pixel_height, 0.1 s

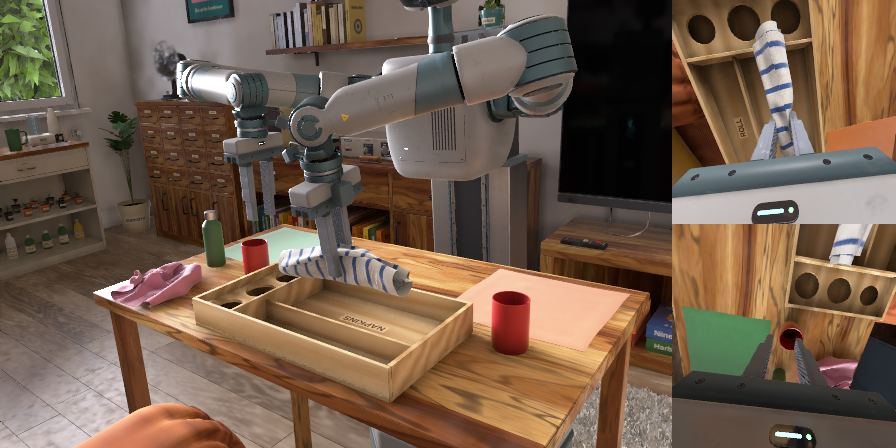R -182 308 1181, 0 100 0, -64 0 -77, 40. L -14 347 924, 10 99 12, 66 -15 74, 21. Base. Camera 460, -2 28 96, 100 6 0

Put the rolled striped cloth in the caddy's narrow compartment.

R260211152500500500500 L338274112505501495494
